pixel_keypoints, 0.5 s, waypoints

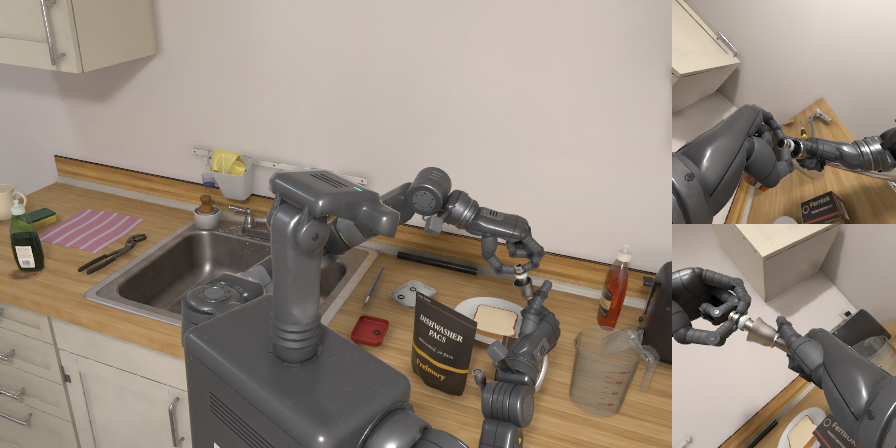R 355 145 1145, -12 -53 84, 90 -41 -14, 0, tips 64 96 78, 23 43 57, 5 42 52, -12 41 47, -28 39 50. L 334 88 1071, 42 86 28, -84 26 47, 3, tips 18 -34 107, 18 -59 108, 6 -45 62, -10 -43 56, -22 -42 51. Base. Camera 865, 2 -90 -45

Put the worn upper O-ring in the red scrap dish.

R708677500677615501687609501t500499501i500502499m500503500r500502499l500501499 L658478497677566496687563498t503479485i506523483m500500500r500500500l501501501 B500500500
